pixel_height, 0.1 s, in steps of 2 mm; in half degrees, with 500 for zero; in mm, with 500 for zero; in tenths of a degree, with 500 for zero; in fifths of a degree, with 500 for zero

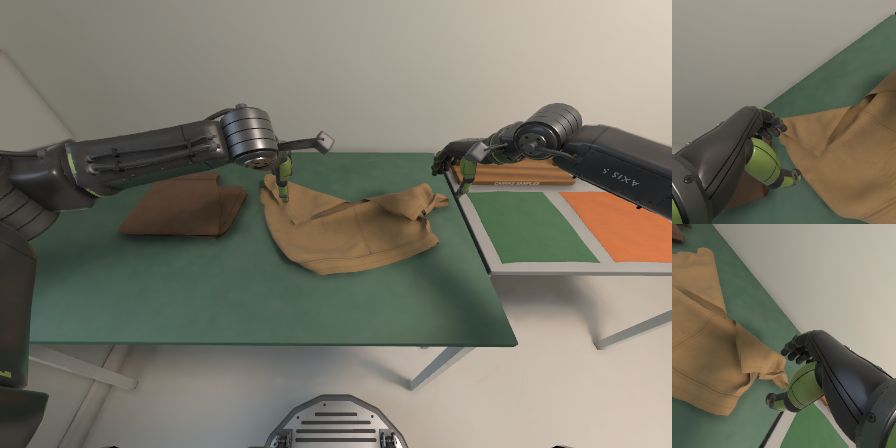R 262 382 475, -3 99 10, -37 -10 92, 65, tips 15 6 124, 21 87 126, 4 86 126, -13 87 122, -28 89 109. L -112 365 447, -1 99 11, 7 11 -99, 65, tips 15 -7 124, 21 -87 125, 4 -86 125, -13 -87 122, -28 -89 109. Base. Head 0 48. Camera 1313, 0 75 67, 100 0 0

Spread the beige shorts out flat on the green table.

R448186465496497499499t500500500i500500500m500500500l500500500 L289192472496499500501t500500500m500499500r500501500l500500500 B500500500
